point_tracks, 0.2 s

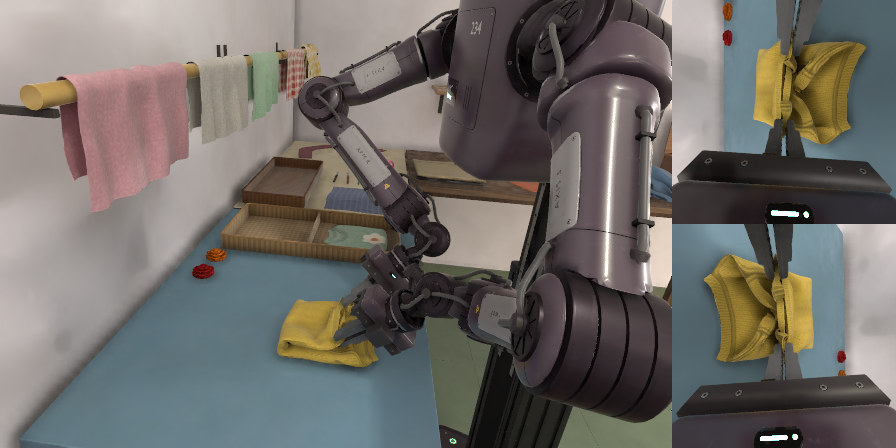R 27 160 868, -77 62 13, -64 -74 -22, 3. L 13 202 768, -71 45 55, 64 74 22, 5. Base. Camera 547, 6 -91 -40
0: (395.3, 265.7, 0.852)
1: (352.1, 306.1, 0.871)
2: (344.8, 298.1, 0.865)
10: (395.3, 313.9, 0.702)
11: (346.9, 341.0, 0.771)
12: (338.0, 331.4, 0.765)
base: (0.000, 0.000, 0.000)

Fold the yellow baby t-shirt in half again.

0: (399.7, 269.0, 0.853)
1: (355.2, 307.9, 0.872)
2: (349.0, 300.8, 0.867)
10: (400.4, 316.9, 0.704)
11: (351.2, 343.5, 0.772)
12: (341.9, 333.1, 0.766)
base: (0.000, 0.000, 0.001)
